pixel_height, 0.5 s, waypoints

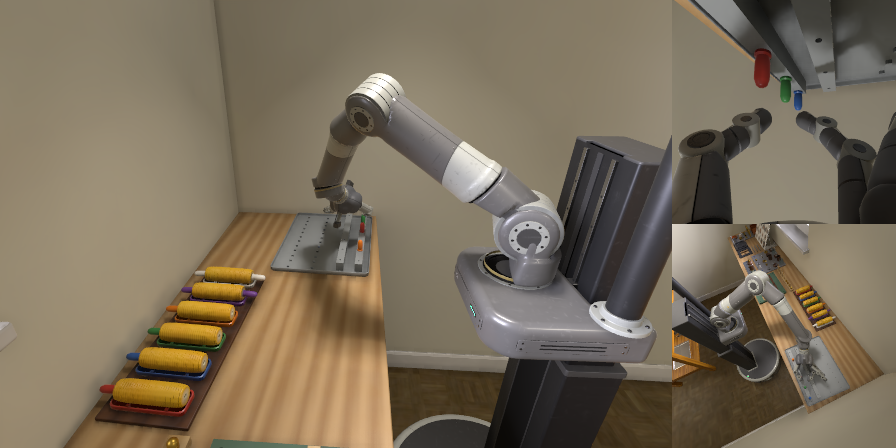R 84 550 1264, 39 61 69, -86 -2 50, 27, tips 0 -26 176, 30 122 159, 0 24 178, -30 125 157. Base. Camera 660, 0 43 90, 100 -1 0

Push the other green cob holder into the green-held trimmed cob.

R360215074502498496501t500500500i500503497m500500500r500500500 B500500500
